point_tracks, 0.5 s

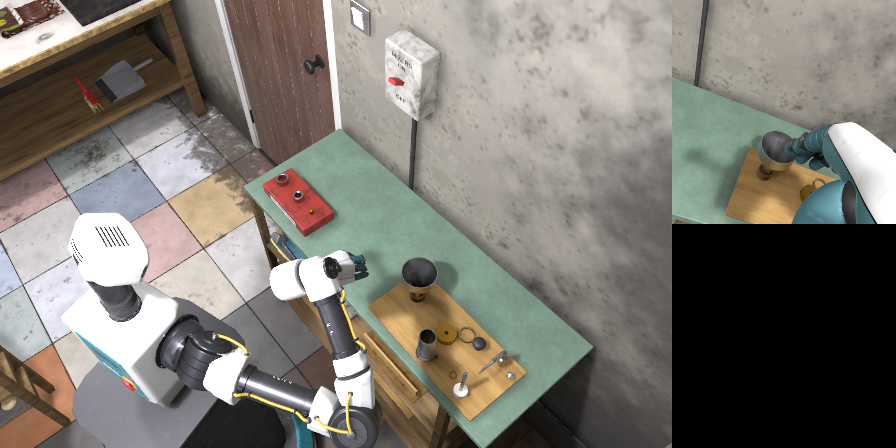R -1 116 1334, 2 35 94, 86 -49 16, 96, tips 15 -12 123, 21 106 124, 4 106 125, -13 107 122, -28 104 102. Base. Camera 1496, -7 -59 -81
0: (333.3, 257.7, 1.222)
1: (313.2, 284.9, 1.325)
2: (355.5, 260.2, 1.344)
3: (0.015, -0.012, 0.123)
4: (0.021, 0.106, 0.124)
5: (0.004, 0.106, 0.125)
6: (-0.013, 0.107, 0.122)
7: (-0.028, 0.104, 0.102)
base: (0.000, 0.000, 0.000)

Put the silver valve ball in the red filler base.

0: (333.3, 257.7, 1.222)
1: (317.1, 282.6, 1.327)
2: (351.6, 262.4, 1.342)
4: (0.016, 0.106, 0.124)
5: (0.006, 0.045, 0.087)
6: (-0.011, 0.041, 0.089)
7: (-0.022, 0.050, 0.099)
